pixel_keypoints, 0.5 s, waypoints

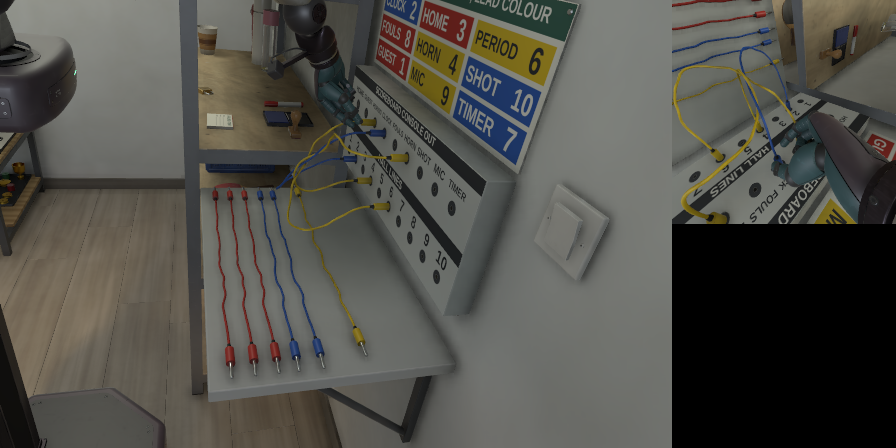R 35 -213 981, 66 71 24, -32 -2 95, 13, tips 15 27 124, 15 68 125, 6 43 72, -10 40 65, -21 39 59. Base. Camera 607, 13 -85 -51

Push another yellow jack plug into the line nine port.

R457280410500356414499355411t500500500i500499500m500500502r500500501l500500501 B499500500
